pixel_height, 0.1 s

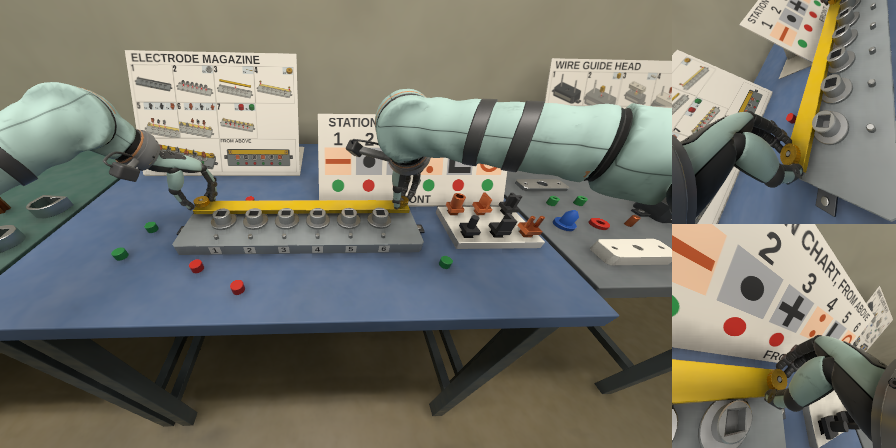R 141 284 411, 0 100 0, 59 0 81, 29, tips 12 18 104, 18 61 106, 3 59 105. L -268 285 396, -1 100 -1, -59 -1 -81, 28, tips 13 -20 104, 19 -61 106, 3 -60 105. Base. Head -3 18. Camera 339, 1 65 76, 100 -2 0

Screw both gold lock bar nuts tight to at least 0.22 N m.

R400198055500453500505t501498500i500502500m500502500 L199199054501453500504t500502500i500498500m500498500 B500500500
